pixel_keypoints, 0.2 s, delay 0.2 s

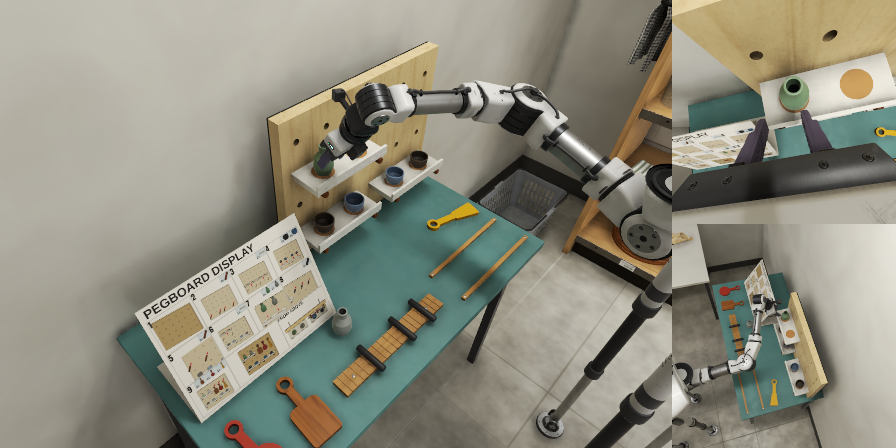R -11 -152 1108, -38 34 86, 71 -49 51, 46. Base. Camera 1801, 1 -72 -70

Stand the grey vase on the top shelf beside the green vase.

R521434498489477498509457498 B500500500
